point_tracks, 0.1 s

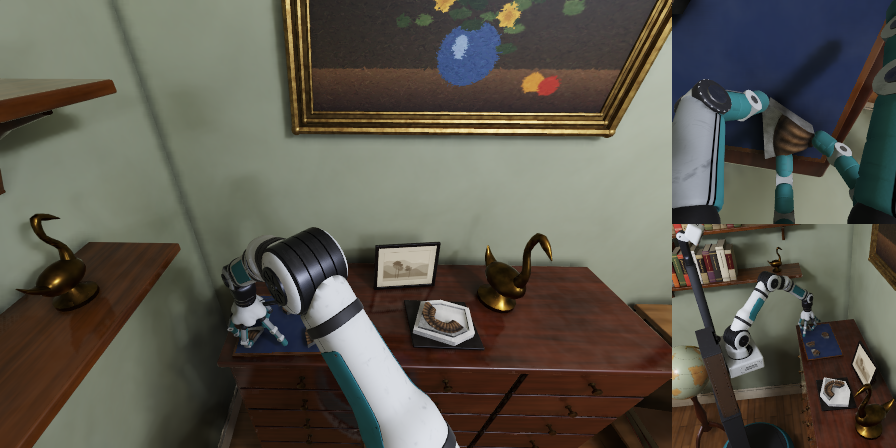R -258 340 878, 0 83 56, -66 42 -62, 56, tips 0 -35 146, 107 -35 134, 21 30 146, -21 30 146, -103 -34 138. Base. Camera 813, 0 -83 -56
0: (246.7, 305.4, 0.811)
1: (263.4, 322.6, 0.902)
2: (243.1, 338.5, 0.855)
3: (0.000, -0.035, 0.146)
4: (0.107, -0.035, 0.134)
5: (0.021, 0.030, 0.146)
6: (-0.021, 0.030, 0.146)
7: (-0.103, -0.034, 0.138)
base: (0.000, 0.000, 0.000)

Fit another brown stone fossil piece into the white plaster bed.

0: (247.7, 300.5, 0.799)
1: (262.7, 319.9, 0.886)
2: (246.0, 332.5, 0.849)
3: (0.000, -0.025, 0.142)
4: (0.101, -0.033, 0.139)
5: (0.016, 0.021, 0.143)
6: (-0.015, 0.021, 0.143)
7: (-0.101, -0.033, 0.140)
